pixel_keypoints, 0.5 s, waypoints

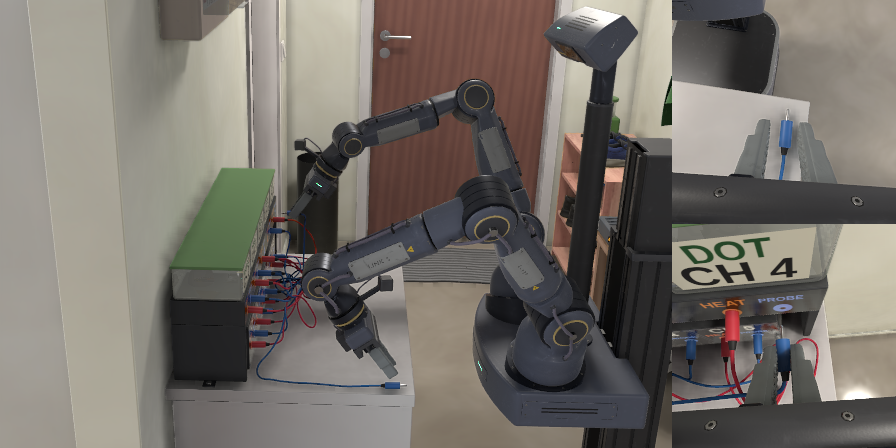R -100 -30 2094, -58 76 30, 3 -35 94, 11. L 99 264 1593, 56 76 32, 4 36 -93, 24. Base. Camera 858, 1 -93 -36

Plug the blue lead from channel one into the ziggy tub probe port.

R484423501455482503456478499 L516641500553721499551701502 B500500500
